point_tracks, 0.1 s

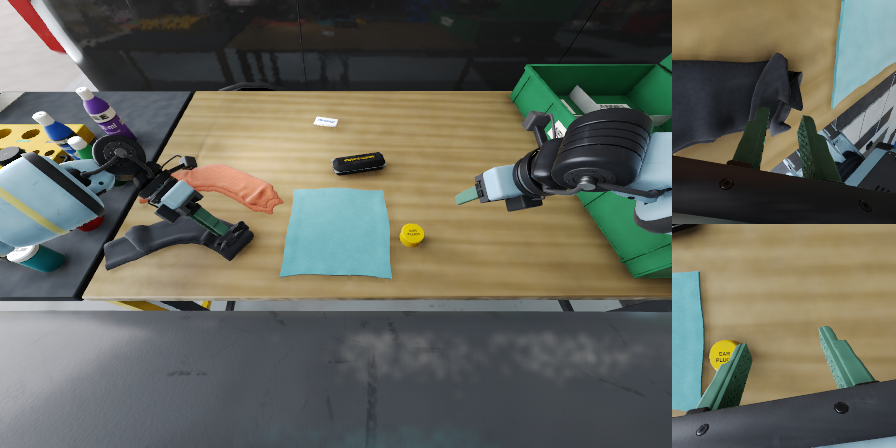R 288 -56 482, -7 13 99, 98 -15 8, 65. L -263 12 539, 59 61 52, 69 -4 -72, 29. Base. Head 0 58. Camera 518, 0 -53 -85
0: (530.4, 175.9, 0.363)
1: (458.3, 198.1, 0.478)
2: (498.1, 192.1, 0.486)
10: (166.6, 191.7, 0.476)
11: (221.6, 227.9, 0.521)
12: (214.3, 228.5, 0.556)
base: (0.000, 0.000, 0.000)
head: (0.002, 1.010)

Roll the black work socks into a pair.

0: (530.5, 176.0, 0.363)
1: (458.4, 198.2, 0.478)
2: (498.1, 192.1, 0.486)
10: (170.4, 190.8, 0.460)
11: (224.9, 229.3, 0.518)
12: (214.1, 227.8, 0.552)
